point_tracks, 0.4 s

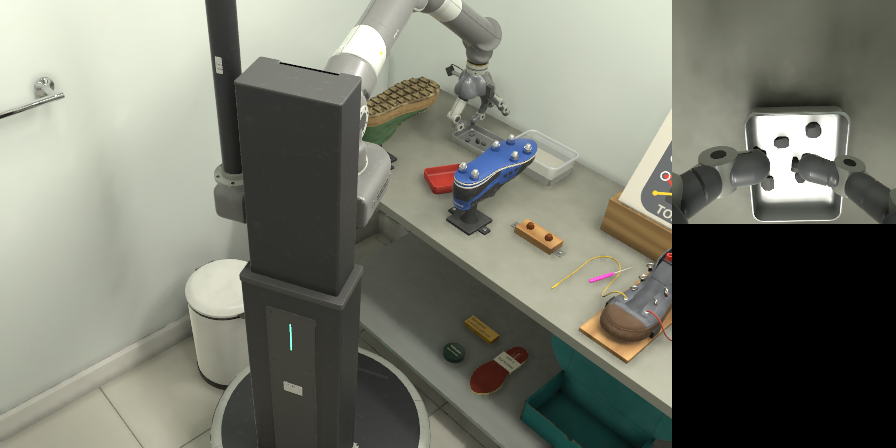R 383 -287 2098, -1 77 64, 79 -39 48, 20, tips 0 -23 158, 30 124 157, 0 21 160, -30 124 157. Base. Camera 1176, 1 -77 -64
0: (472.8, 87.0, 2.021)
1: (462.4, 126.1, 2.088)
2: (472.2, 121.6, 2.108)
3: (0.000, -0.023, 0.158)
4: (0.030, 0.124, 0.157)
5: (0.000, 0.021, 0.160)
6: (-0.030, 0.124, 0.157)
base: (0.000, 0.000, 0.000)

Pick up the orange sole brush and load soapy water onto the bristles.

0: (475.3, 74.2, 2.008)
1: (463.0, 112.3, 2.082)
2: (476.0, 110.3, 2.091)
